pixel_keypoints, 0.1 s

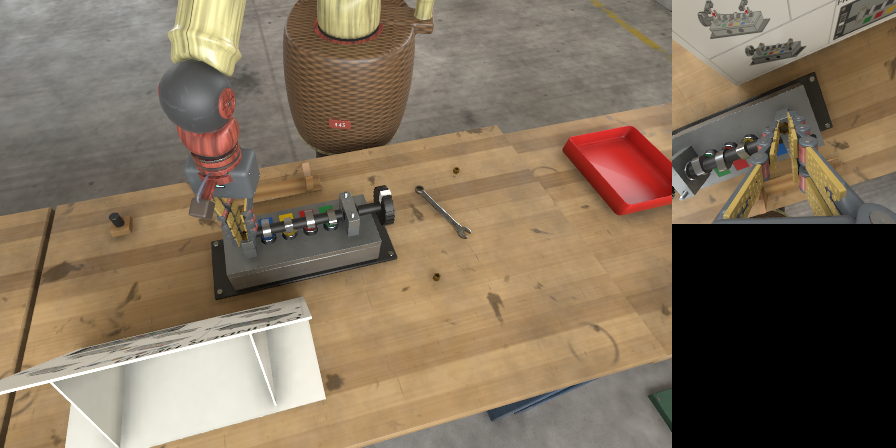R -162 12 675, 0 58 81, -100 -8 6, 11. Base. Camera 705, -1 -58 -82

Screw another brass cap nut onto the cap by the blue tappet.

R392442499420511499395508500 B500500500
